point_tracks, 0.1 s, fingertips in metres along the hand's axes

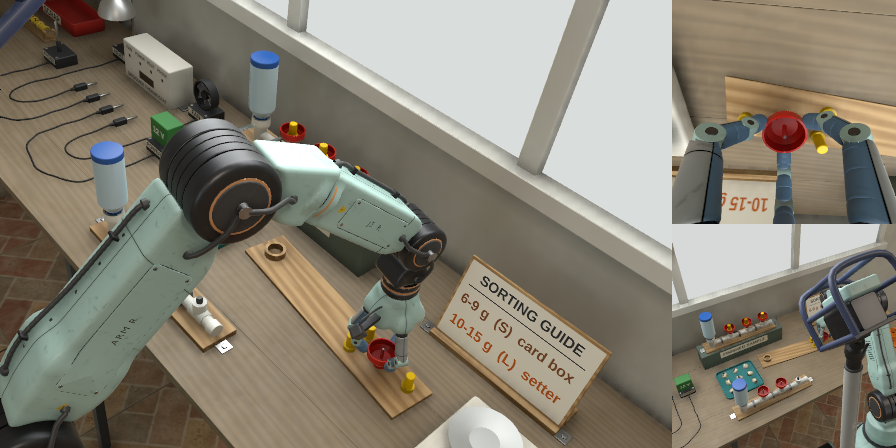R 79 208 1125, -11 76 64, -29 -64 71, 45, tips 0 -30 146, 27 16 146, -26 15 146. Base. Camera 927, 12 -76 -64
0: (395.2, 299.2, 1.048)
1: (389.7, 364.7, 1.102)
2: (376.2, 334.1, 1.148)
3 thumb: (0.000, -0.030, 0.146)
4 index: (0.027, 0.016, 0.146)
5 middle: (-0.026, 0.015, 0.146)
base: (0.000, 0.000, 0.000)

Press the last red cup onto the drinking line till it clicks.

0: (390.8, 280.5, 1.027)
1: (383.8, 344.7, 1.086)
2: (373.3, 321.1, 1.122)
3 thumb: (0.000, -0.007, 0.136)
4 index: (-0.001, -0.001, 0.131)
5 middle: (0.002, -0.001, 0.130)
